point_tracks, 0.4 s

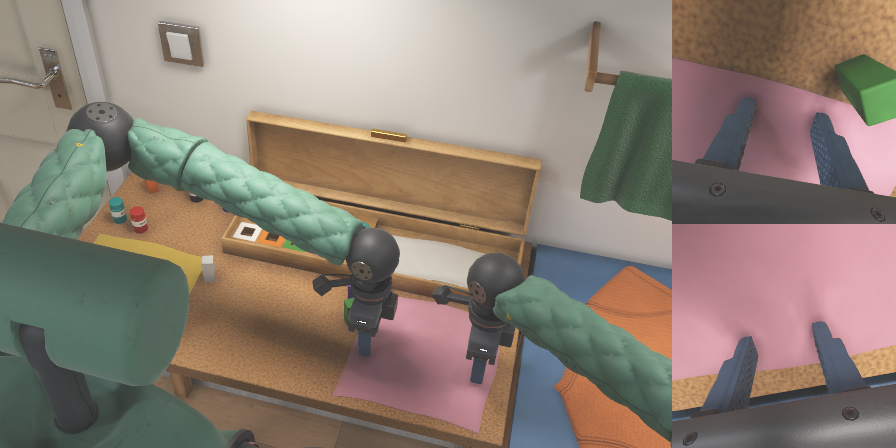R 249 244 1324, 0 75 67, 29 -64 71, 46. L 59 204 1369, 0 74 67, 29 -64 71, 46. Base. Camera 1882, 0 -74 -67
0: (487.4, 317.4, 1.244)
1: (475.6, 378.2, 1.300)
2: (481.3, 348.9, 1.348)
10: (369.8, 291.1, 1.288)
11: (372.4, 323.0, 1.392)
12: (362.9, 350.7, 1.345)
base: (0.000, 0.000, 0.000)

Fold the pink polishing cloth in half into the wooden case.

0: (487.2, 320.5, 1.248)
1: (475.4, 381.0, 1.304)
2: (481.1, 351.6, 1.352)
10: (369.9, 293.9, 1.292)
11: (372.3, 326.1, 1.395)
12: (363.2, 352.5, 1.350)
